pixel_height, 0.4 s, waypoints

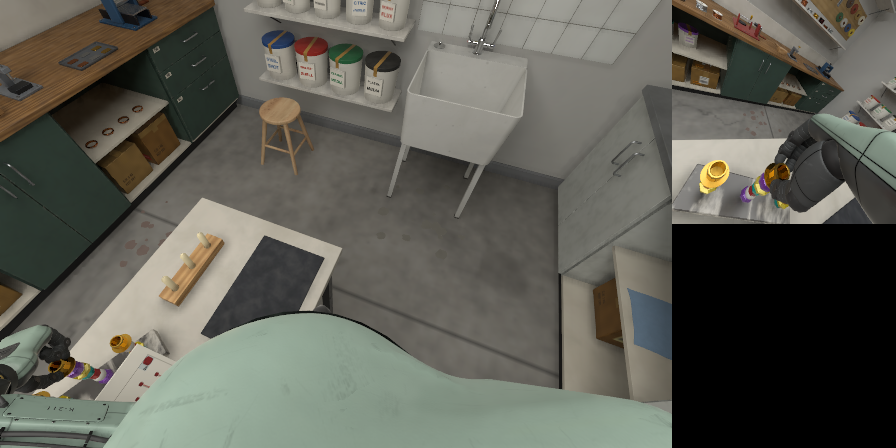R -583 678 106, -1 100 -1, -44 0 90, 21, tips 20 35 148, 31 75 149, 9 75 149, -14 51 68. Base. Camera 878, 0 83 56, 100 0 0

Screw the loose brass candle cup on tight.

R055364200501544499501t500499500i500501500m500500500r500500500 B500500500
